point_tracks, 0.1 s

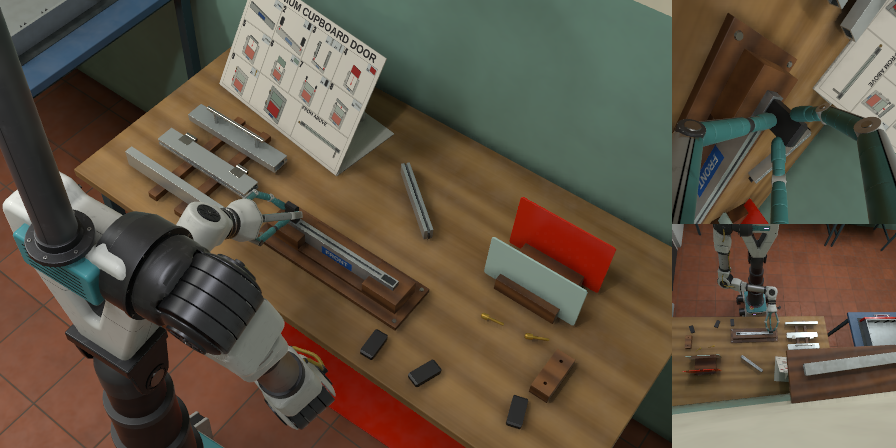R -100 -24 1887, 51 -11 86, 34 -89 -31, 22, tips 0 -15 200, 18 4 201, -18 3 201. Base. Camera 1569, 0 -61 -79
0: (253.6, 217.4, 1.784)
1: (283.8, 220.5, 1.894)
2: (290.3, 202.5, 1.881)
3: (0.000, -0.015, 0.200)
4: (0.018, 0.004, 0.201)
5: (-0.018, 0.003, 0.201)
base: (0.000, 0.000, 0.000)

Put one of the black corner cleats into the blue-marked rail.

0: (254.3, 222.3, 1.797)
1: (285.3, 221.9, 1.904)
2: (289.6, 210.4, 1.896)
4: (-0.007, 0.000, 0.194)
5: (0.006, 0.001, 0.194)
